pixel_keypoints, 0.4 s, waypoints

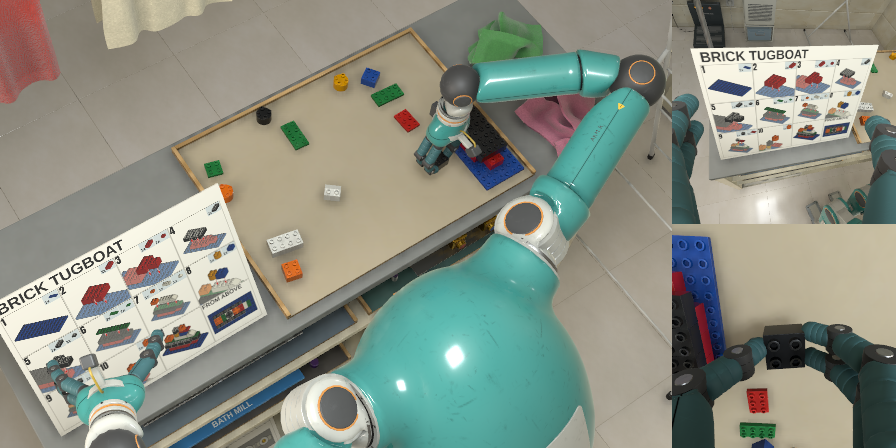R 201 -128 1947, -6 48 88, -78 53 -34, 25, tips 0 -21 144, 12 21 146, -12 21 146. L -322 186 1411, -25 -41 88, 94 -33 11, 126, tips 0 75 145, 12 -74 147, -12 -74 147. Base. Camera 1720, 5 -48 -87

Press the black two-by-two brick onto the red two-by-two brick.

R662336505656383503644394506t500526488i500478492m500478492 L276768500321669500222722500 B500500500
